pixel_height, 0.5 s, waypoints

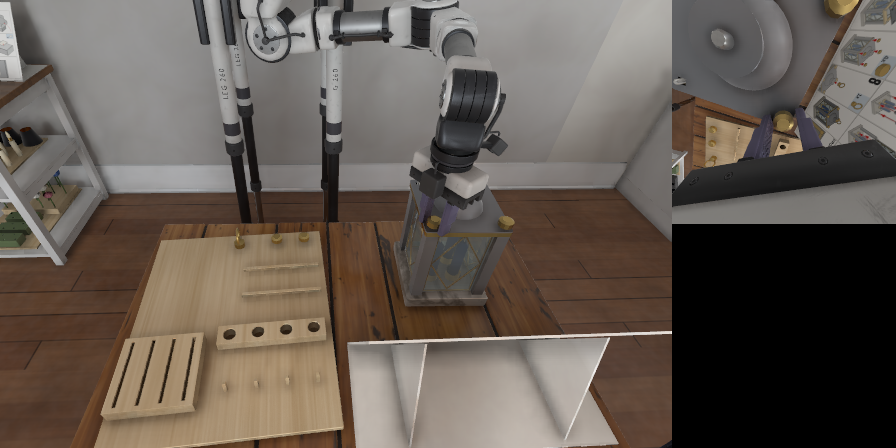R 184 422 480, 0 100 0, 61 0 -79, 33. Base. Camera 646, 2 67 74, 100 -3 0

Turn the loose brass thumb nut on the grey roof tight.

R433220224499450501467
